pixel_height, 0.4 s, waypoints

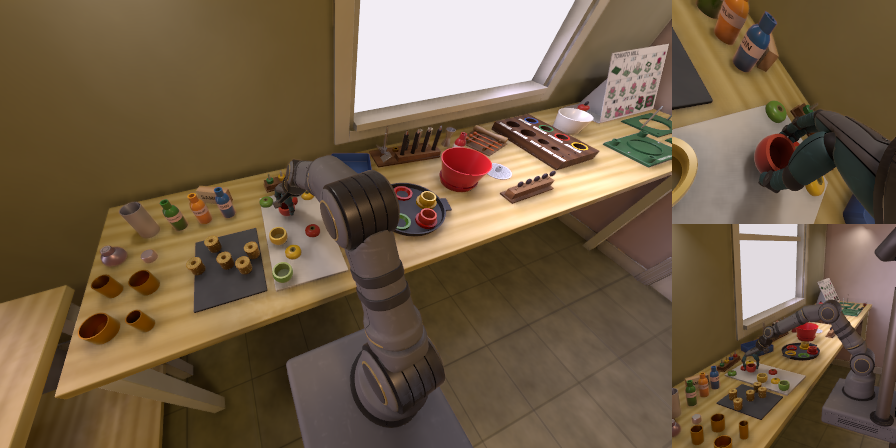R -157 566 562, 0 100 0, -61 0 79, 46, tips 13 10 105, 20 68 105, 6 68 105. Base. Camera 613, 0 76 65, 100 0 0

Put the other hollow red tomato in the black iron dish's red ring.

R314196067500522500484t500511499i500494499m500494499 B500500500
